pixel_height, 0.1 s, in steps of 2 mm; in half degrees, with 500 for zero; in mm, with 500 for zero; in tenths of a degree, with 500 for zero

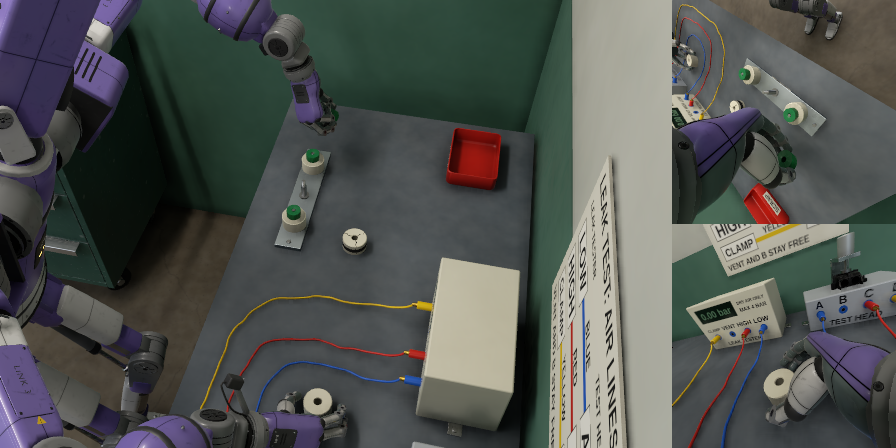R -29 1116 517, 29 65 70, 92 0 -39, 66, tips 15 7 124, 24 87 125, 6 88 125, -10 40 66. L -11 1010 1145, 59 70 42, 13 -59 80, 21, tips 14 -28 124, 24 -64 125, 6 -65 125, -10 -43 56. Base. Camera 1937, 0 77 64, 100 0 0

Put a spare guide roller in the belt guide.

R316405411500500500501t500500500i500500500m500500500r500500500 L329114463500500500485t504480494i497511497m501508497r500500500 B500500500
